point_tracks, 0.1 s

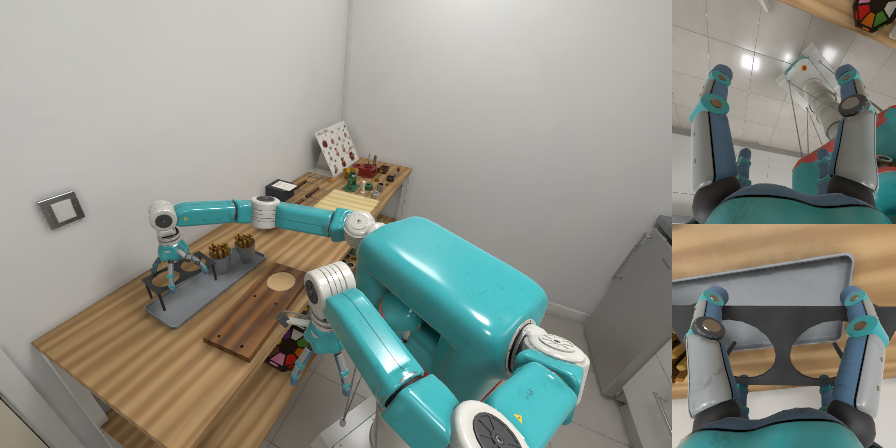R -493 156 952, -4 84 54, -99 4 -14, 126, tips 0 -76 121, 76 0 120, 0 76 121, -76 0 121. L -22 284 623, -6 85 53, -58 -46 67, 126, tips 0 73 123, 73 0 123, 0 -73 123, -73 0 123. Base. Camera 1638, 6 -85 -53
0: (169.9, 241.6, 0.887)
1: (203.6, 270.7, 0.962)
2: (154.7, 273.6, 0.942)
3: (0.000, -0.076, 0.121)
4: (0.076, 0.000, 0.120)
5: (0.000, 0.076, 0.121)
6: (-0.076, 0.000, 0.121)
10: (326.6, 321.2, 0.559)
11: (306.2, 335.0, 0.672)
12: (345.5, 389.4, 0.574)
13: (0.000, 0.073, 0.123)
14: (0.073, 0.000, 0.123)
15: (0.000, -0.073, 0.123)
16: (-0.073, 0.000, 0.123)
base: (0.000, 0.000, 0.000)

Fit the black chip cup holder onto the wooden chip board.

0: (170.1, 241.5, 0.887)
1: (203.3, 270.8, 0.962)
2: (155.5, 273.5, 0.942)
3: (0.000, -0.061, 0.126)
4: (0.052, -0.002, 0.127)
5: (0.000, 0.051, 0.127)
6: (-0.051, -0.002, 0.128)
10: (326.8, 321.1, 0.559)
11: (306.3, 335.0, 0.672)
12: (345.6, 389.3, 0.574)
